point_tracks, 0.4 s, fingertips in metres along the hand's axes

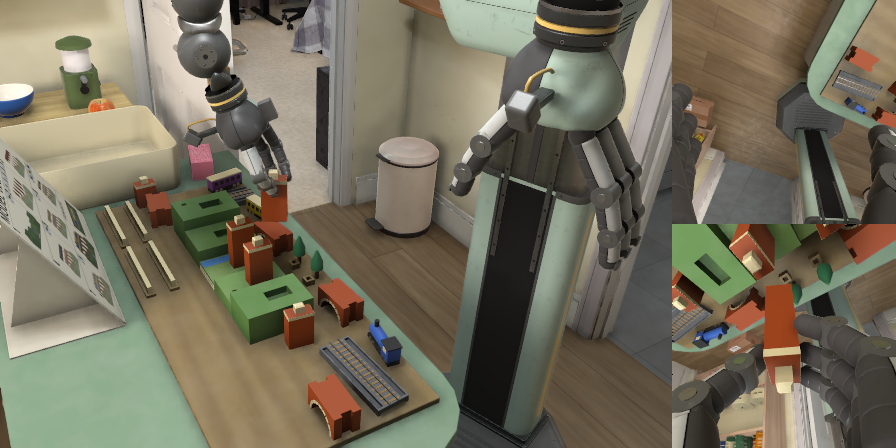R -105 -69 1068, 37 78 50, -2 -53 85, 17, tips 0 -18 144, 23 16 146, 0 17 146, -23 17 146. L 175 -14 570, -2 85 53, -76 -36 54, 126, tips 0 76 145, 23 -74 147, 0 -74 147, -23 -74 147. Base. Camera 729, 2 -85 -53
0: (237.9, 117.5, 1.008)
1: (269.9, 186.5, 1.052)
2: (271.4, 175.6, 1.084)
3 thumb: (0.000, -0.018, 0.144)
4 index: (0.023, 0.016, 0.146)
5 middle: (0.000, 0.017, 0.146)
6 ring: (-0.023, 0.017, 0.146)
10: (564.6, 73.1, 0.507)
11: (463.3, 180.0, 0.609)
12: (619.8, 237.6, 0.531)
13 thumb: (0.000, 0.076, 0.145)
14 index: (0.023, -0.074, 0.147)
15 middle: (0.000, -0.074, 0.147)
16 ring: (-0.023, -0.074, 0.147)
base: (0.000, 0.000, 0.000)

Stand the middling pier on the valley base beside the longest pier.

0: (206.2, 108.9, 1.049)
1: (240.0, 169.4, 1.113)
2: (237.3, 163.5, 1.131)
3 thumb: (0.000, 0.003, 0.135)
4 index: (0.023, 0.005, 0.142)
5 middle: (0.000, 0.005, 0.142)
6 ring: (-0.023, 0.005, 0.142)
10: (564.5, 73.2, 0.506)
11: (463.1, 180.0, 0.609)
12: (619.7, 237.7, 0.530)
